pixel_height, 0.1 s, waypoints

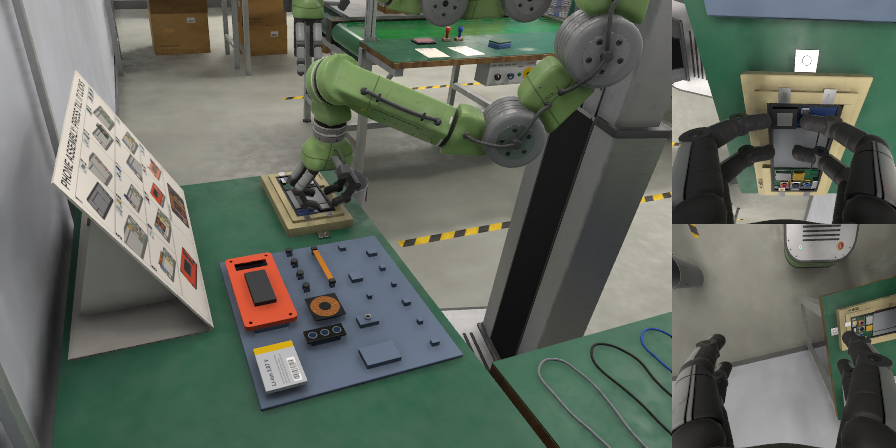R -51 324 1181, 0 100 0, 12 0 -99, 126, tips 18 -74 147, 18 74 147, -18 74 147, -18 -74 147. L -4 513 870, -5 99 11, -94 -1 -35, 28, tips 18 23 131, 18 -21 131, -18 -17 129, -18 17 129. Camera 537, 2 54 84, 100 -5 0

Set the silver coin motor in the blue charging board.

L321196035500500500498t500499500i500500500m500497501r500503501
